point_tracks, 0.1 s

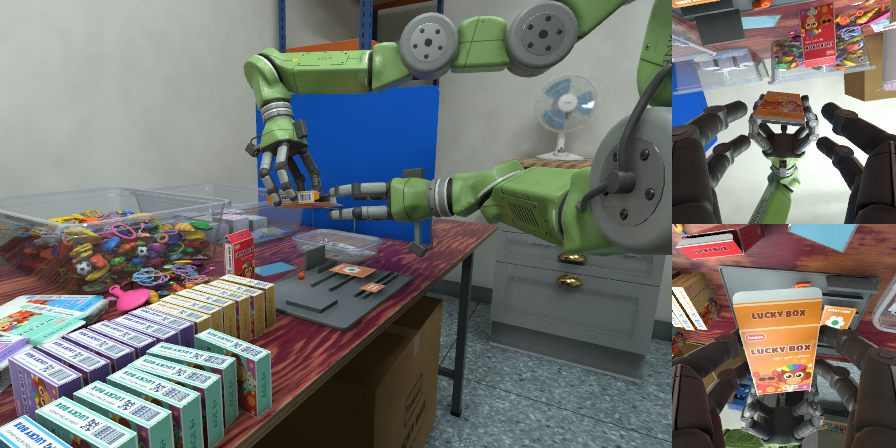R -74 -50 764, 23 97 -12, 48 -1 87, 58, tips 18 -37 147, 18 37 146, -18 36 147, -18 -38 147. L 22 -33 705, -86 4 52, -52 -1 -86, 67, tips 19 42 147, 18 -42 147, -18 -41 147, -18 41 146. Base. Camera 269, 1 -98 -20
0: (281.6, 136.1, 0.778)
1: (283.0, 195.1, 0.730)
2: (306.8, 197.1, 0.798)
3: (0.018, -0.037, 0.147)
4: (0.018, 0.037, 0.146)
5: (-0.018, 0.036, 0.147)
6: (-0.018, -0.038, 0.147)
10: (414.1, 198.8, 0.643)
11: (334.9, 202.6, 0.668)
12: (359.6, 205.0, 0.742)
13: (0.019, 0.042, 0.147)
14: (0.018, -0.042, 0.147)
15: (-0.018, -0.041, 0.147)
16: (-0.018, 0.041, 0.146)
base: (0.000, 0.000, 0.000)

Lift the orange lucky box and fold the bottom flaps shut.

0: (281.5, 136.1, 0.778)
1: (285.3, 195.3, 0.736)
2: (304.7, 197.0, 0.792)
3: (0.018, -0.035, 0.146)
4: (0.018, 0.032, 0.146)
5: (-0.018, 0.034, 0.146)
6: (-0.018, -0.033, 0.147)
10: (414.1, 199.1, 0.645)
11: (334.1, 202.4, 0.666)
12: (360.0, 205.8, 0.746)
13: (0.019, 0.046, 0.147)
14: (0.018, -0.046, 0.147)
15: (-0.018, -0.046, 0.147)
16: (-0.018, 0.046, 0.146)
